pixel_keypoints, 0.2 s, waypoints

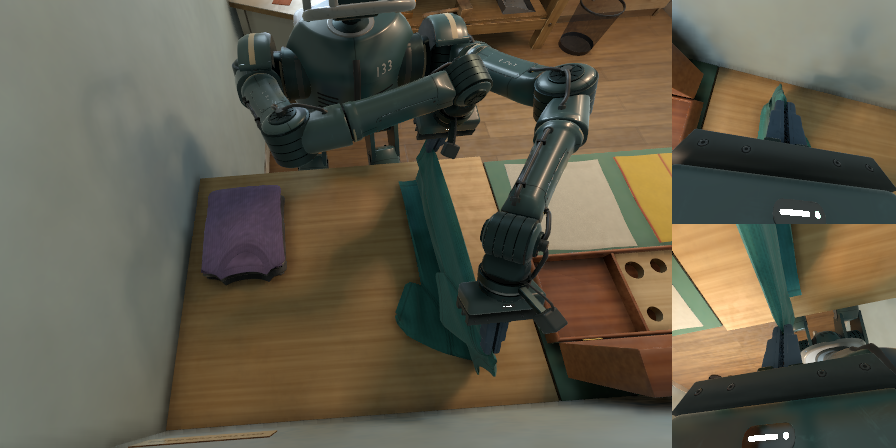R 215 -174 718, 2 27 96, -99 10 -1, 3. L 257 201 536, 9 88 47, -99 10 0, 3. Base. Camera 1566, -4 -43 -90

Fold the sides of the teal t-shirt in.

R612334499599381499592382499 L663593501646678501657677501 B499500500
